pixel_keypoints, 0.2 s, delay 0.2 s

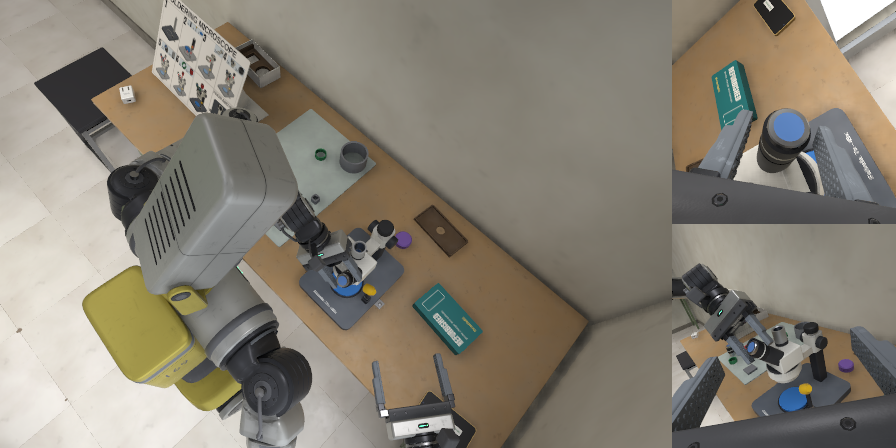R 135 265 784, -13 -87 48, 99 -8 12, 110. L 22 127 958, 49 71 50, -86 31 41, 54. Base. Camera 1170, 7 -43 -90

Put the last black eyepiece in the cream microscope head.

R584813500 L475499461490564462518548464 B500500500
